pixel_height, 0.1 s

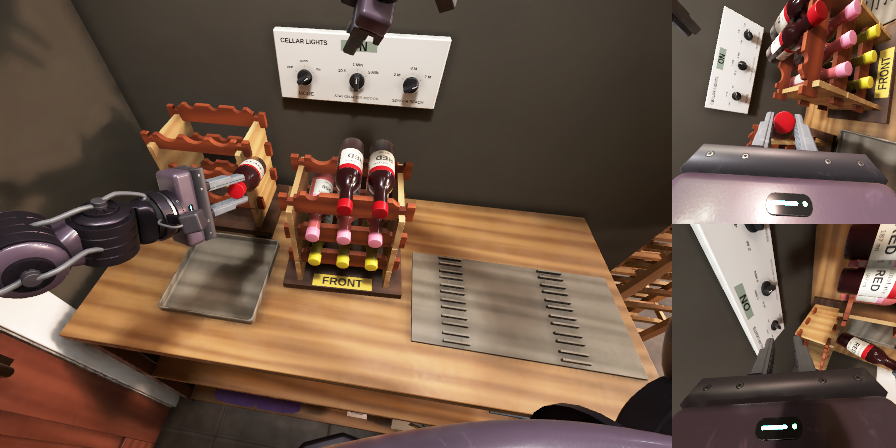R 28 206 587, -29 77 57, -15 55 -82, 26. L -171 379 393, 53 37 76, 4 89 -46, 27. Base. Head -12 50. Camera 728, 0 77 64, 100 0 0

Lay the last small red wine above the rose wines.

R352037521 L250182363518504501473 B500500500 E501500
